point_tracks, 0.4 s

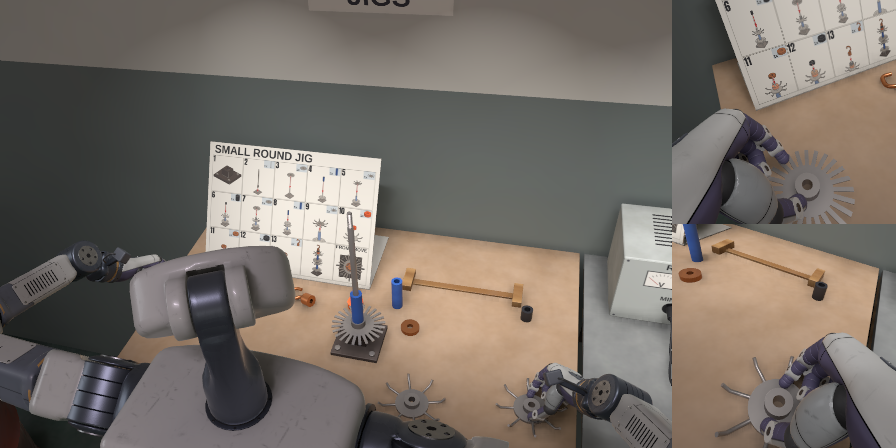R 367 335 1224, -40 66 63, 16 -63 76, 20, tips 16 22 124, 15 71 125, 6 43 74, -10 41 66, -21 39 60. L -374 157 1471, 50 76 40, -36 61 -71, 21, tips 15 -22 124, 15 -72 126, 7 -44 74, -10 -40 66, -21 -40 59. Base. Camera 1075, -8 -78 -63
0: (572.6, 369.3, 1.148)
1: (532.9, 412.0, 1.209)
2: (531.4, 393.8, 1.239)
3: (0.016, 0.022, 0.124)
4: (0.015, 0.071, 0.125)
5: (0.006, 0.043, 0.074)
6: (-0.010, 0.041, 0.066)
7: (-0.021, 0.039, 0.060)
10: (134.6, 253.3, 1.422)
11: (163.2, 299.5, 1.456)
12: (173.0, 287.1, 1.485)
13: (0.015, -0.022, 0.124)
14: (0.015, -0.072, 0.126)
15: (0.007, -0.044, 0.074)
16: (-0.010, -0.040, 0.066)
17: (-0.021, -0.040, 0.059)
base: (0.000, 0.000, 0.000)

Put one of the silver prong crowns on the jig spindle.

0: (572.6, 369.0, 1.148)
1: (532.9, 410.4, 1.211)
2: (531.5, 395.3, 1.237)
3: (0.015, 0.027, 0.124)
4: (0.015, 0.067, 0.125)
10: (134.8, 253.2, 1.423)
11: (163.4, 299.5, 1.457)
12: (173.1, 287.1, 1.485)
15: (0.006, -0.044, 0.074)
17: (-0.022, -0.040, 0.059)
